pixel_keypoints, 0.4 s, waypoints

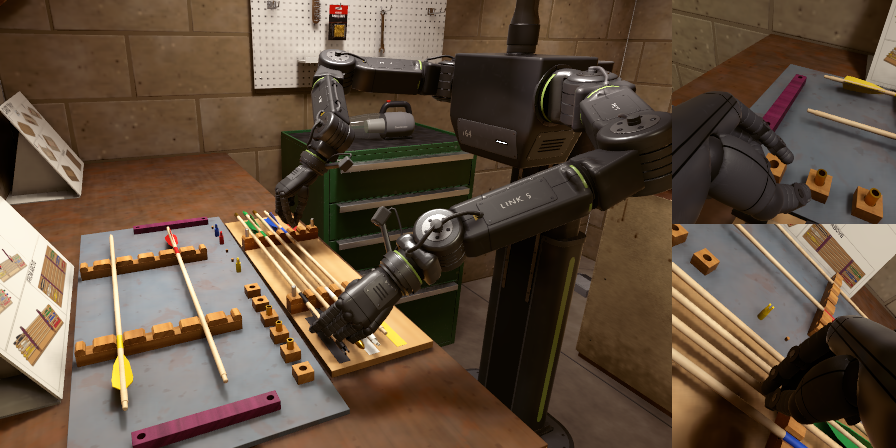R -90 -6 1014, -1 93 36, -90 14 -40, 0, tips 13 37 104, 20 43 105, 6 43 105, -8 34 51, -18 34 46. L -21 137 673, -66 53 53, 42 -32 85, 10, tips 13 -23 105, 13 -55 105, 5 -37 62, -8 -34 55, -18 -33 50. Base. Camera 445, 1 -93 -36

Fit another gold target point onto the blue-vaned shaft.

R456412500462493502450496499t500505498i499498499m500498499r500500500l500500500 L512623528460667524450684525t500500499i500500500m500500500l499500500 B500500500
